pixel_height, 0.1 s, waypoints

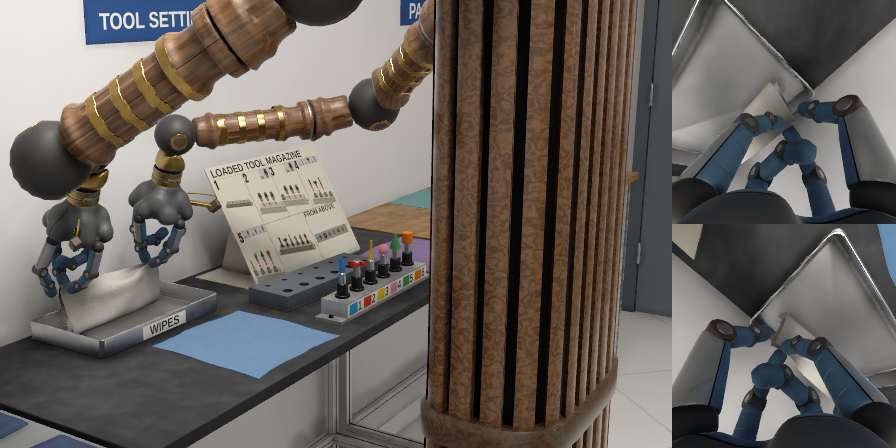R -392 538 1870, -26 95 17, -55 0 -84, 0, tips 0 -39 179, 9 -1 177, 0 -26 113, -9 1 177. L -518 542 1710, -26 95 16, -55 0 -84, 0, tips 0 40 179, 10 -1 177, 0 26 113, -10 0 177. Base. Camera 648, 0 24 97, 100 0 0

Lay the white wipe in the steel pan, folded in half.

R153262101t500500500i492501496m500500500r508499495 L071288096501500500500t500500501i492500496m500500500r509500495 B500500500
